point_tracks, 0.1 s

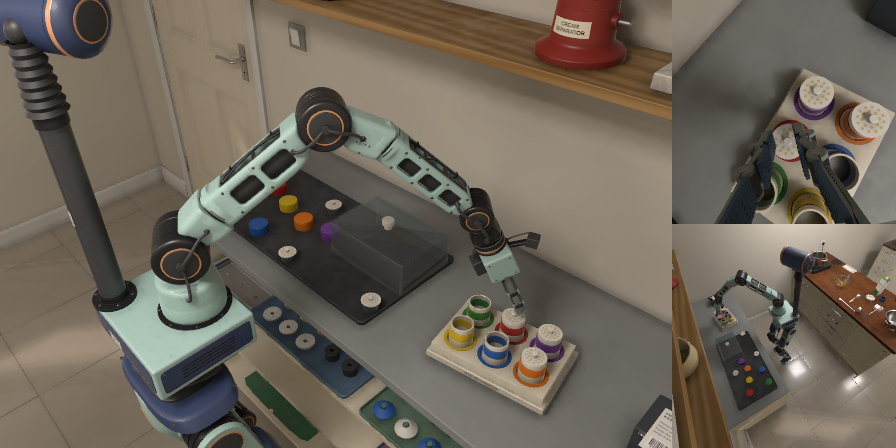R 395 168 1303, 45 69 56, 10 58 -81, 26. Base. Camera 1865, -5 -81 -59
0: (498.9, 263.6, 1.236)
1: (511.8, 292.3, 1.322)
2: (519.1, 306.7, 1.285)
base: (0.000, 0.000, 0.000)

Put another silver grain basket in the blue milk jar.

0: (492.3, 245.1, 1.230)
1: (504.9, 274.6, 1.317)
2: (512.9, 288.4, 1.280)
